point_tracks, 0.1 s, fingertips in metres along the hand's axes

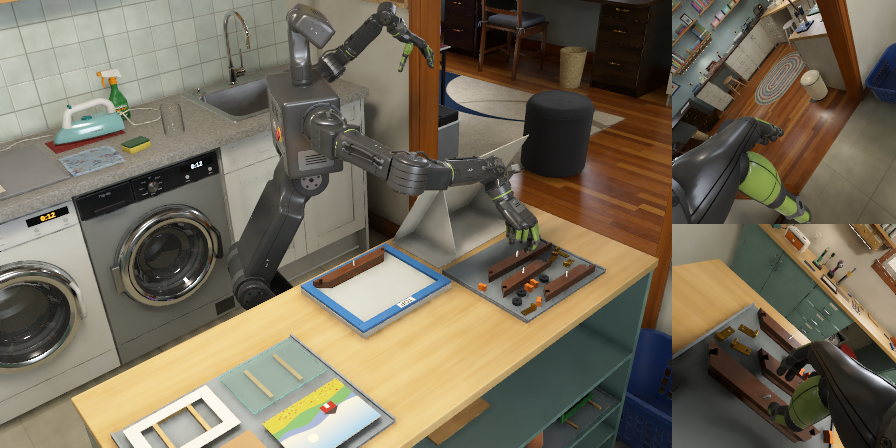R 503 54 1805, 6 86 50, 69 33 -64, 37, tips 15 20 124, 24 73 125, 6 73 125, -10 40 66, -21 39 60. L 288 -566 2383, 6 86 50, -96 18 -20, 96, tips 15 12 123, 21 -106 124, 4 -106 125, -13 -107 122, -28 -104 102. Base. Camera 1061, -6 -86 -50
0: (523.3, 204.1, 1.744)
1: (510.4, 239.0, 1.823)
2: (528.7, 246.4, 1.786)
3 thumb: (0.015, 0.020, 0.124)
4 index: (0.024, 0.073, 0.125)
5 middle: (0.006, 0.073, 0.125)
6 ring: (-0.010, 0.040, 0.066)
7 little: (-0.021, 0.039, 0.060)
10: (415.2, 32.3, 2.322)
11: (399.8, 68.0, 2.371)
12: (430.1, 63.8, 2.394)
13 thumb: (0.015, 0.012, 0.123)
14 index: (0.021, -0.106, 0.124)
15 middle: (0.004, -0.106, 0.125)
16 ring: (-0.013, -0.107, 0.122)
17 little: (-0.028, -0.104, 0.102)
base: (0.000, 0.000, 0.000)

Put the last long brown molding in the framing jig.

0: (521.9, 204.1, 1.749)
1: (509.9, 238.7, 1.829)
2: (526.5, 247.0, 1.788)
